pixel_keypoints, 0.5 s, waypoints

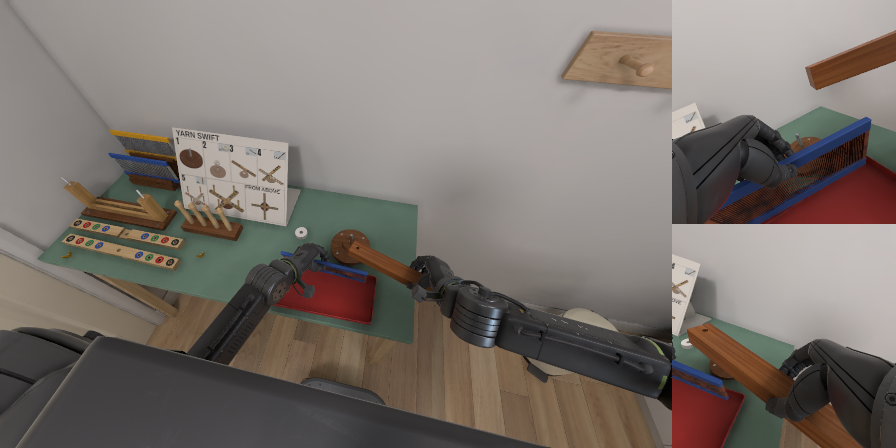R 176 121 587, -36 37 86, 35 -80 49, 29, tips 13 18 105, 17 61 105, 4 58 105, -11 56 102, -23 57 92. L -33 107 704, 43 39 81, -25 92 -31, 4, tips 12 -30 104, 19 -47 105, 5 -47 105, -9 -36 47, -18 -35 43. Base. Head 12 54. Camera 783, 0 -59 -81

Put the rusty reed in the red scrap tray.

R614559498574587505576567492t501522493i500488498m500492497r500496499l500500500 L469567513492574524493565516t501488496i499507496m500506497r500501500l500500500
